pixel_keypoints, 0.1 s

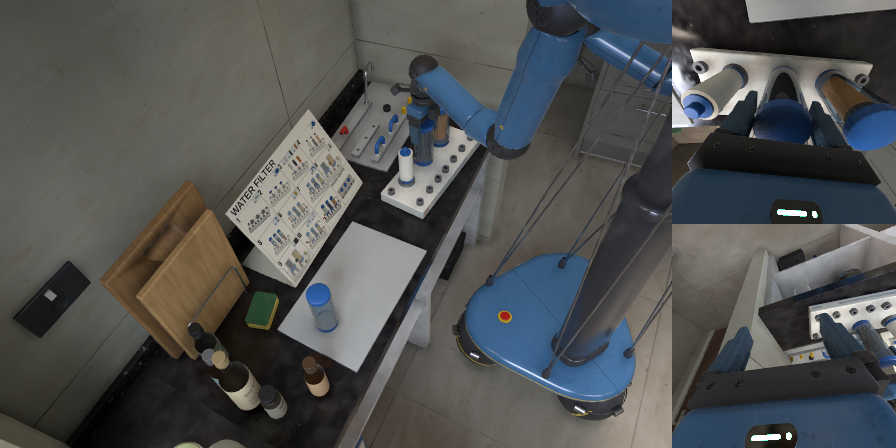R 591 -383 1460, -10 45 89, -61 67 -41, 94. L 261 -272 1517, 14 60 79, 67 -64 37, 71. Base. Camera 1988, -13 -60 -79

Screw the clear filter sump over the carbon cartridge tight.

R725253500 L586315500590347505582379495 B500500500
